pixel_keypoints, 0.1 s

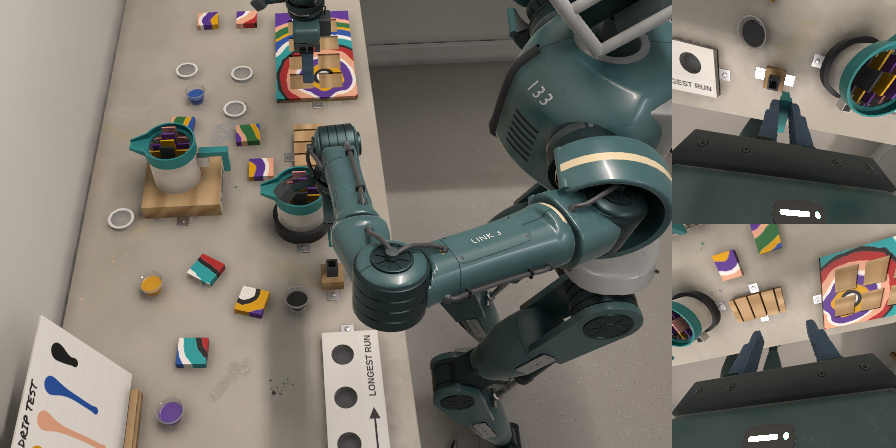R -54 -308 1375, 0 61 79, -5 -79 61, 60. L 1 12 1210, 0 61 79, -7 -79 61, 15. Base. Camera 1887, 0 -61 -79

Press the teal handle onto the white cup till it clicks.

R469183500 L499407522500470516501483523
